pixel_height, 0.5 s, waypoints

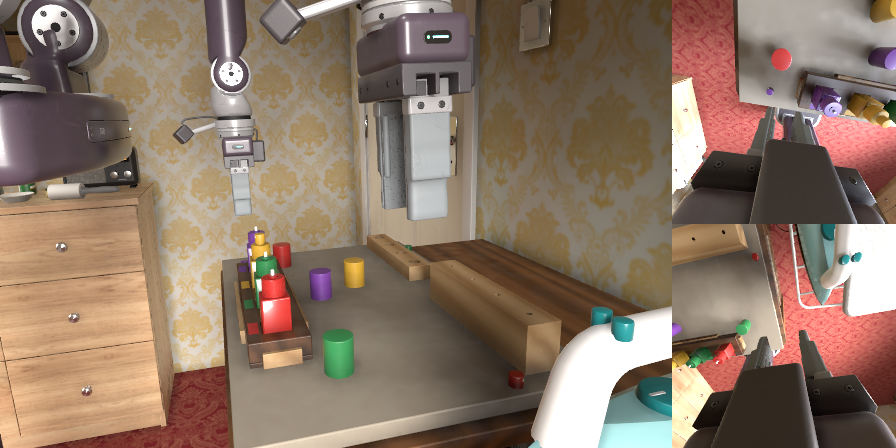R 56 62 360, 3 100 -1, 25 -1 -97, 42. L -172 149 833, 1 100 0, 24 0 -97, 27. Base. Camera 291, -1 22 98, 100 4 0

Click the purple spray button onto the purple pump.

R412196229500500500500 L243245063500500500500 B500500500
